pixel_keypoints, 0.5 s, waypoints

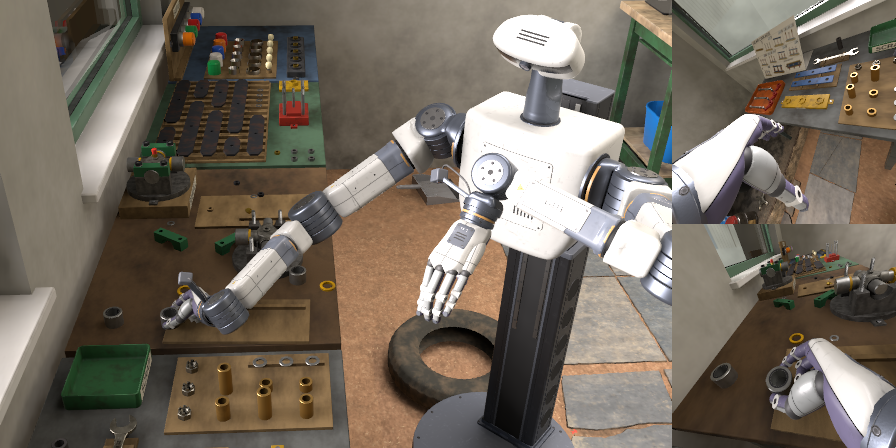R -367 207 1669, -77 49 41, 12 -52 85, 20, tips 15 22 124, 20 72 126, 7 44 65, -10 41 58, -21 40 52. L 187 123 1297, -1 85 53, 66 -39 64, 96, tips 15 12 123, 21 -106 124, 4 -106 125, -13 -107 122, -28 -104 102. Base. Camera 1085, 1 -85 -52

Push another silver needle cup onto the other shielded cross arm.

R367558478331608483335597476t505538485i501462483m500501498r499503497l500501499 L612517500 B500500500
